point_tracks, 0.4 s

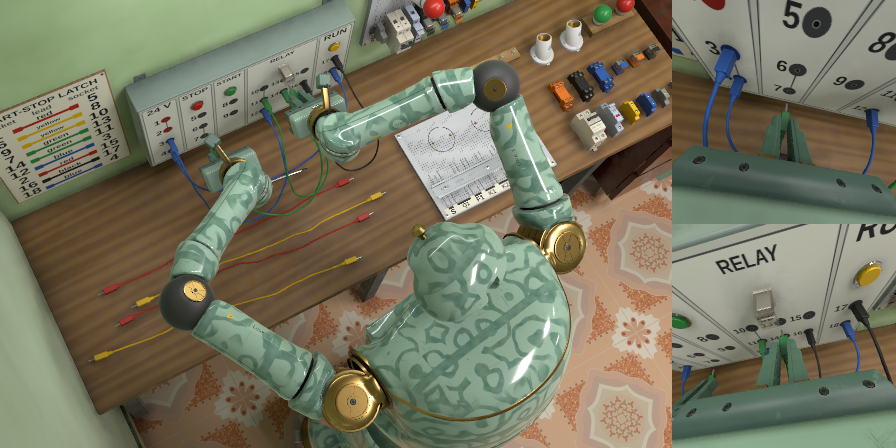R -78 -256 1750, -42 -46 78, 88 -42 23, 11. L -249 -141 1798, -40 -33 86, 87 -43 24, 11. Base. Camera 2606, 10 -33 -94
0: (320.9, 118.8, 1.656)
1: (290.0, 100.0, 1.746)
2: (303.4, 94.1, 1.753)
10: (233.0, 171.6, 1.695)
11: (222.5, 152.7, 1.802)
12: (209.3, 158.7, 1.794)
base: (0.000, 0.000, 0.000)

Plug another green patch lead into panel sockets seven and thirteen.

0: (320.2, 118.1, 1.658)
1: (291.7, 98.3, 1.749)
2: (300.4, 94.5, 1.753)
10: (231.9, 169.1, 1.698)
11: (219.1, 151.4, 1.803)
12: (210.5, 155.3, 1.798)
